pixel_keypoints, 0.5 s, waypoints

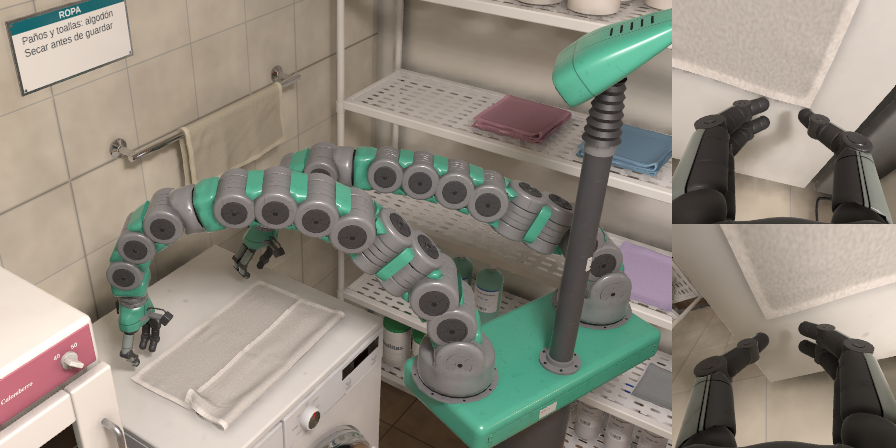R -208 108 1996, -26 73 63, -72 29 -63, 32, tips 0 -26 145, 12 24 146, -12 24 146. L -420 276 1730, -3 82 57, -33 53 -78, 32, tips 0 25 146, 12 -24 147, -12 -24 146. Camera 2051, 0 -85 -53

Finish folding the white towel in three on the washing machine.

R424533503421579502407588504t500500500i500500500m500501500 L302646508302718510313698507t500500500i500500500m500500500
